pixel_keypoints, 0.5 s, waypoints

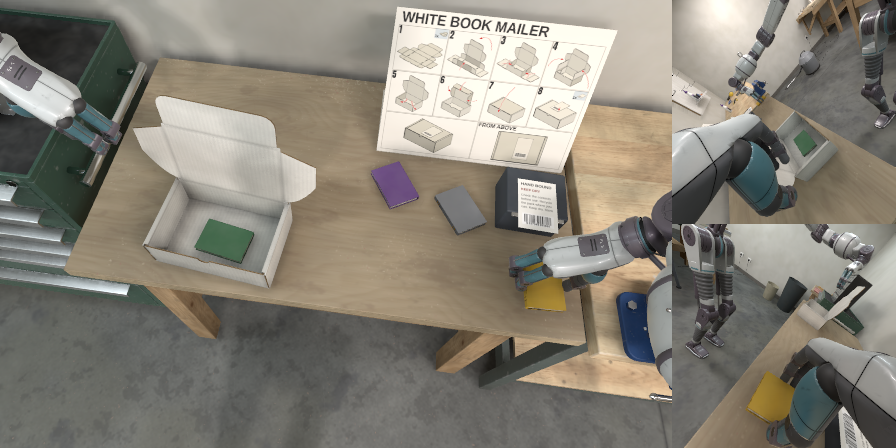R 385 108 818, -4 46 89, -100 -9 0, 64, tips 21 12 153, 30 97 155, 6 97 154. L -412 -144 729, 4 31 95, -92 -36 16, 37, tips 22 -29 153, 30 -87 155, 5 -87 155. Base. Camera 1698, 2 -46 -89

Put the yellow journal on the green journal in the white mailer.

R678529459670574464632567464t501522498i500487498m500490498 L202306501236361502267380501t500500500i500500500m500499500 B500500500
